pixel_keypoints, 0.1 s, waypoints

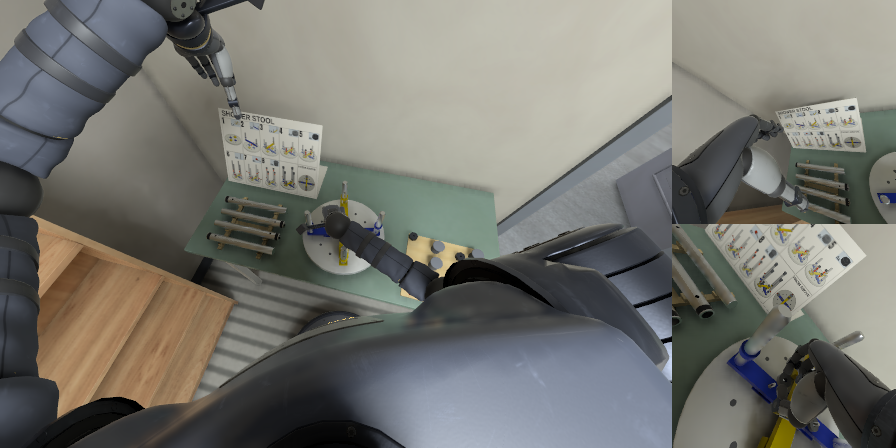R -24 7 828, 0 47 88, -15 -87 47, 8, tips 17 31 107, 18 62 108, 6 45 62, -10 43 56, -22 42 51. L -211 -263 457, 0 47 88, 34 83 -44, 96, tips 15 12 123, 21 -106 124, 4 -106 125, -13 -107 122, -28 -104 102. Base. Head -20 62. Camera 820, 0 -47 -88

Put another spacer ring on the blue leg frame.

R492479511493507513493500506t500506497i501493497m500499501r500500500l501499501 L365195498 B500500501 E501500
